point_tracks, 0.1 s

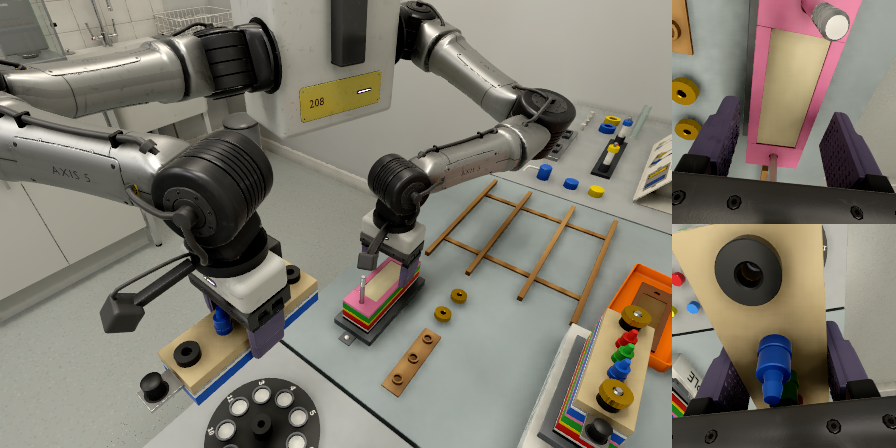R -97 107 415, 0 79 61, -77 -39 50, 56. L 94 76 683, -1 79 61, -77 -40 50, 66. Base. Camera 1418, 0 -79 -62
0: (226.8, 236.6, 0.341)
1: (269.6, 340.1, 0.396)
2: (224.2, 303.7, 0.434)
10: (394.1, 211.4, 0.610)
11: (368.0, 255.1, 0.705)
12: (408.0, 276.7, 0.662)
base: (0.000, 0.000, 0.000)

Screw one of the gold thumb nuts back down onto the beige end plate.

0: (241.6, 227.4, 0.351)
1: (278.0, 327.3, 0.408)
2: (238.6, 297.1, 0.441)
10: (396.7, 192.6, 0.587)
11: (369.4, 240.5, 0.682)
12: (411.0, 261.9, 0.638)
